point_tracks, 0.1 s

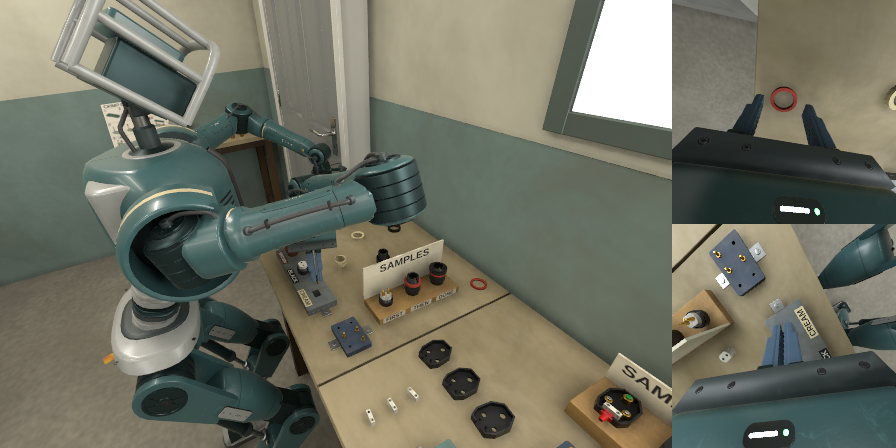R -46 123 769, 10 95 28, -99 12 -3, 4. L -37 -51 1160, 8 85 53, 38 46 -80, 54. Base. Camera 598, -8 -85 -53
0: (309.3, 226.7, 0.735)
1: (320.5, 273.9, 0.769)
2: (310.6, 275.1, 0.768)
10: (321.5, 178.3, 1.097)
11: (328.6, 213.5, 1.130)
12: (321.3, 204.6, 1.190)
base: (0.000, 0.000, 0.000)

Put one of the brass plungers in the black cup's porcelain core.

0: (302.3, 217.3, 0.771)
1: (312.5, 262.9, 0.806)
2: (304.4, 263.8, 0.805)
10: (321.5, 178.3, 1.097)
11: (328.6, 213.6, 1.131)
12: (321.2, 204.7, 1.190)
